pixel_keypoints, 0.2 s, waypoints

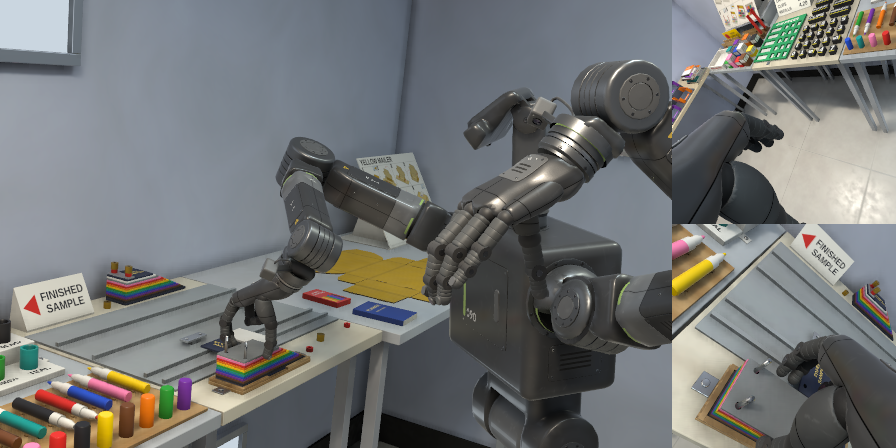R -151 210 1440, -10 98 19, -86 -18 47, 62, tips 15 8 124, 24 84 125, 6 85 126, -10 41 60, -22 40 55. L 148 62 819, -10 98 19, 95 3 32, 96, tips 15 12 123, 21 -106 124, 4 -106 125, -13 -107 122, -28 -104 102. Base. Camera 556, 10 -98 -19

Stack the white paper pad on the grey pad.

R418563497433673496393654498t500500500i500499500m500499500r500500502l501499505 L666411501701592501597591501 B500500500
